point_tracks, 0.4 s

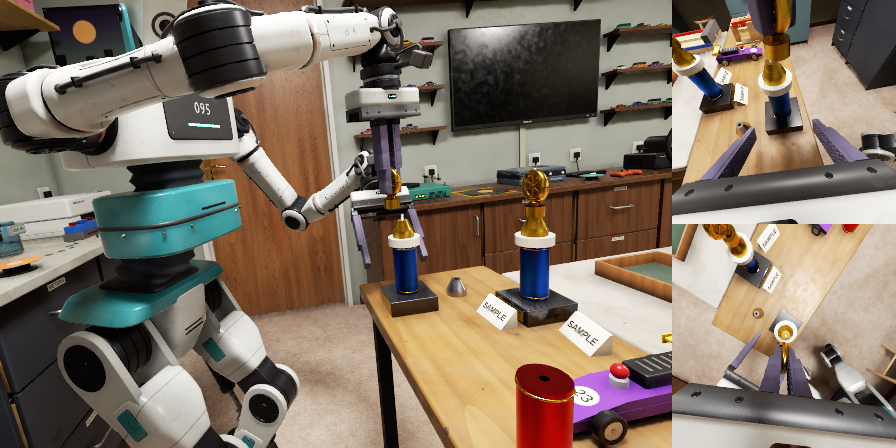R 98 -67 637, 11 97 20, -85 20 -49, 10. L 119 68 713, 14 81 -57, -99 12 -8, 104. Camera 1031, -10 -97 -20
0: (383.5, 117.1, 0.614)
1: (395.7, 184.7, 0.645)
2: (382.8, 187.2, 0.630)
10: (381.1, 209.7, 0.781)
11: (363.8, 260.7, 0.708)
12: (423.9, 252.9, 0.718)

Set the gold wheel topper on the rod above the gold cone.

0: (388.4, 116.7, 0.603)
1: (398.4, 185.9, 0.632)
2: (389.8, 187.6, 0.622)
10: (382.9, 214.6, 0.773)
11: (365.7, 266.7, 0.700)
12: (426.4, 258.6, 0.710)
